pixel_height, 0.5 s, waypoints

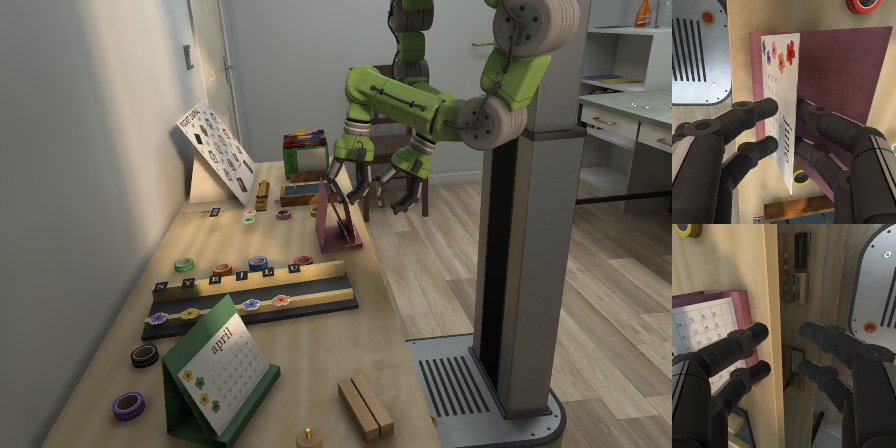R 102 440 1116, -50 86 -4, 86 51 7, 24, tips 19 -20 147, 18 20 147, -18 20 147, -18 -20 147. L -3 396 1071, -21 98 -3, -97 -21 -13, 10, tips 19 13 147, 18 -13 147, -18 -12 146, -18 13 146. Base. Camera 503, -3 40 92, 100 7 0

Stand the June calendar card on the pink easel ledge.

R388202064500500500499t500500500i500500500m500501500r500500500 L340194111497500523501t500500500i500500500m500498500r500500500 B500500500
